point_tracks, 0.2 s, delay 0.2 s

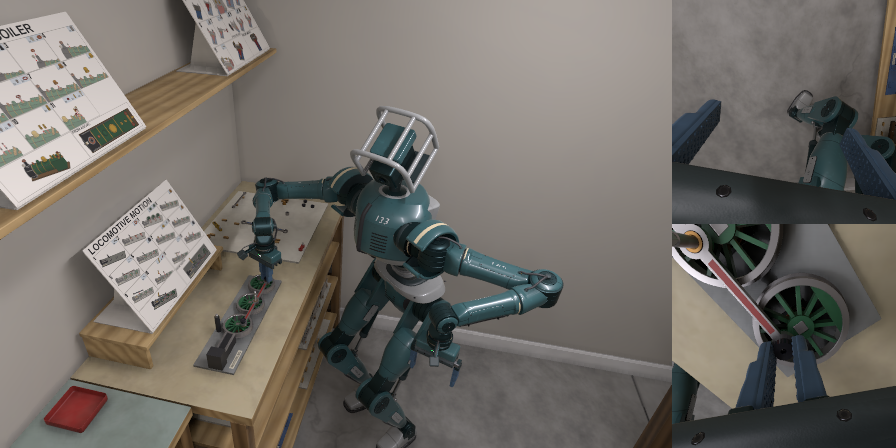R -241 184 1650, -3 84 54, -79 -35 51, 17. L 274 420 1350, -3 84 54, -85 -30 44, 110. Base. Camera 1107, 2 -84 -54
0: (263.7, 247.8, 1.586)
1: (269.4, 278.1, 1.641)
2: (261.8, 273.8, 1.660)
10: (437.5, 341.3, 1.286)
11: (410.5, 361.3, 1.379)
12: (453.4, 381.5, 1.322)
base: (0.000, 0.000, 0.000)

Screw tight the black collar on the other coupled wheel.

0: (263.7, 247.8, 1.586)
1: (265.1, 278.8, 1.637)
2: (266.1, 273.2, 1.663)
